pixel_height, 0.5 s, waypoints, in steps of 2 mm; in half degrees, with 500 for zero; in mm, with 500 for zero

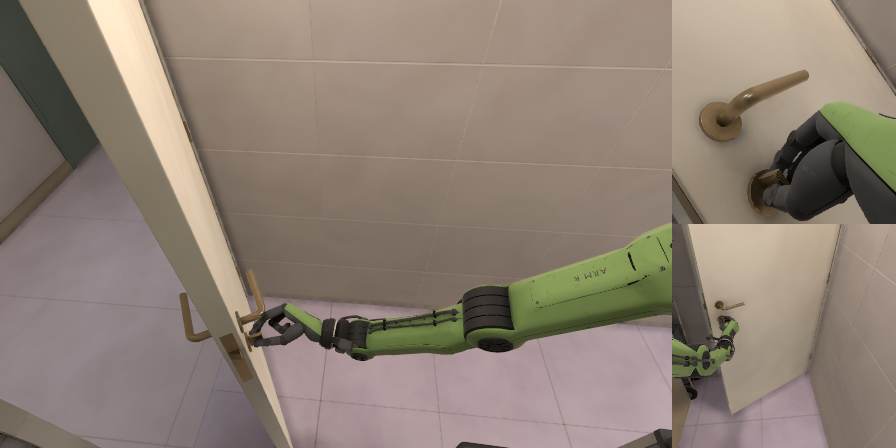R -177 711 352, -90 19 -40, -45 -34 83, 4, tips 20 36 125, 24 58 125, 6 52 124, -10 43 56. Camera 1686, -1 72 69, 100 2 0

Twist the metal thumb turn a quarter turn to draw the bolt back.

R270331488494500499545t496476500i500527500m500529501r500497507
